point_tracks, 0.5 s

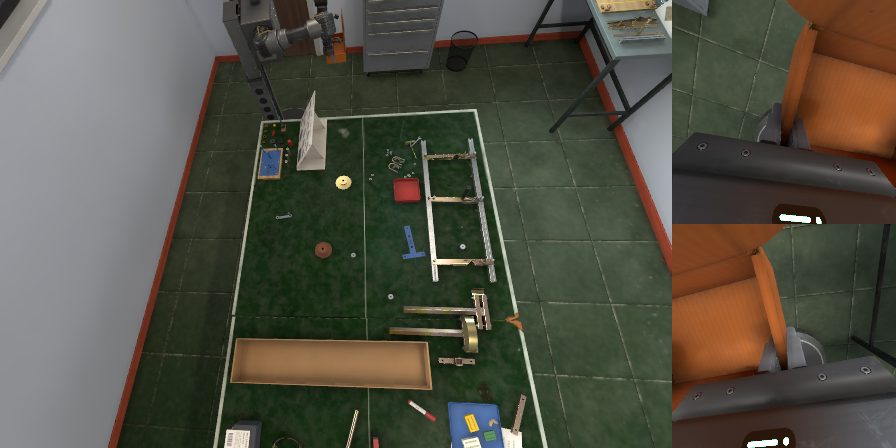R -13 -1174 2004, 31 33 89, 9 92 -38, 9. L -31 -1368 2082, 30 33 90, 9 93 -37, 9. Base. Camera 1584, -10 -37 -93
0: (327.7, 43.7, 1.897)
1: (333.0, 57.5, 2.009)
2: (333.4, 60.3, 1.998)
10: (325.5, 23.3, 1.974)
11: (330.9, 40.3, 2.076)
12: (330.6, 37.6, 2.087)
base: (0.000, 0.000, 0.000)

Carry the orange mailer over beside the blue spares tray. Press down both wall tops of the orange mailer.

0: (327.1, 43.5, 1.896)
1: (332.6, 57.5, 2.007)
2: (332.9, 59.9, 1.998)
10: (324.9, 23.1, 1.973)
11: (330.5, 39.7, 2.076)
12: (330.3, 37.9, 2.084)
base: (0.024, 0.000, -0.003)
